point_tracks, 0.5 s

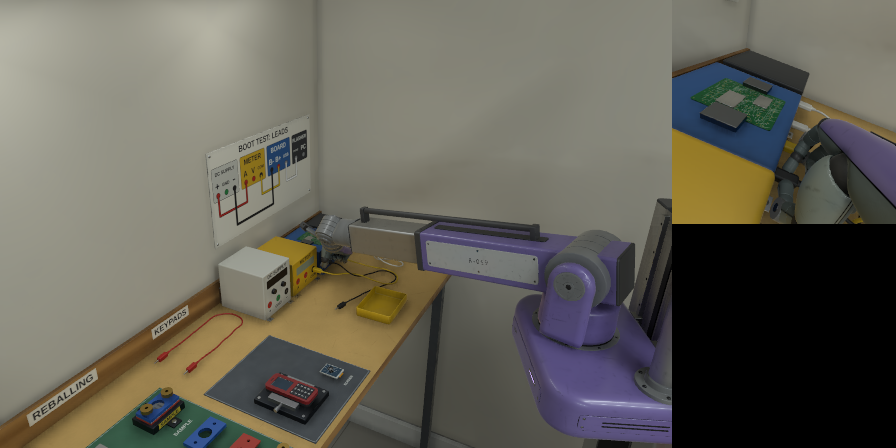R -27 124 1696, -30 77 56, 53 -36 77, 0, tips 15 38 103, 19 58 103, 7 32 70, -8 29 64, -17 31 56. Base. Camera 845, 0 -91 -41
0: (337.8, 233.6, 1.629)
1: (324.4, 264.6, 1.689)
2: (327.9, 262.0, 1.704)
3: (0.015, 0.038, 0.103)
4: (0.019, 0.058, 0.103)
5: (0.007, 0.032, 0.070)
6: (-0.008, 0.029, 0.064)
7: (-0.017, 0.031, 0.056)
base: (0.000, 0.000, 0.000)

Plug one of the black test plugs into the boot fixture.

0: (335.7, 234.2, 1.631)
1: (322.3, 265.1, 1.690)
2: (325.9, 262.4, 1.706)
3: (0.022, 0.064, 0.079)
4: (0.026, 0.032, 0.078)
5: (0.007, 0.032, 0.071)
6: (-0.008, 0.029, 0.063)
7: (-0.016, 0.031, 0.057)
